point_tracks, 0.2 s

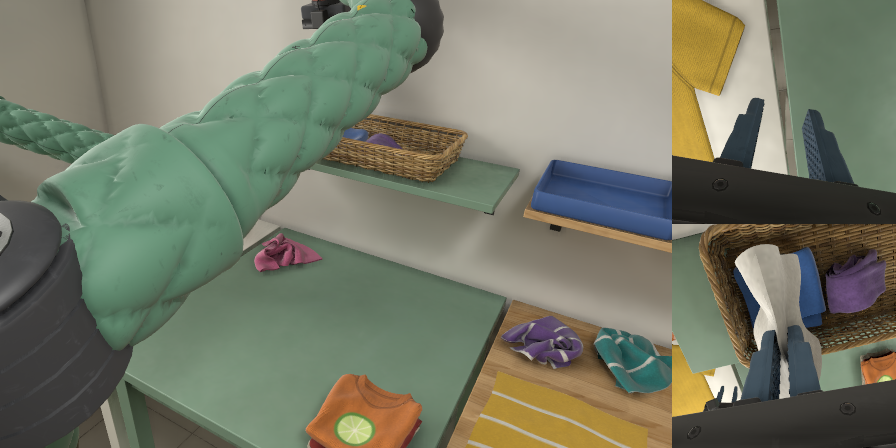R -7 -375 1138, 11 85 51, 86 18 -48, 9. L -381 52 1207, 5 82 57, 64 41 -65, 34. Base. Camera 1558, 3 -89 -46
0: (325.7, 3.0, 1.077)
1: (326.5, 59.4, 1.145)
2: (337.3, 59.6, 1.131)
10: (166.4, 202.8, 1.139)
11: (183.0, 249.5, 1.189)
12: (173.3, 239.7, 1.224)
base: (0.000, 0.000, 0.000)

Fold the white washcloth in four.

0: (325.6, 3.0, 1.077)
1: (327.2, 59.4, 1.144)
2: (336.6, 59.6, 1.132)
10: (166.5, 202.8, 1.139)
11: (183.1, 249.5, 1.189)
12: (173.4, 239.7, 1.224)
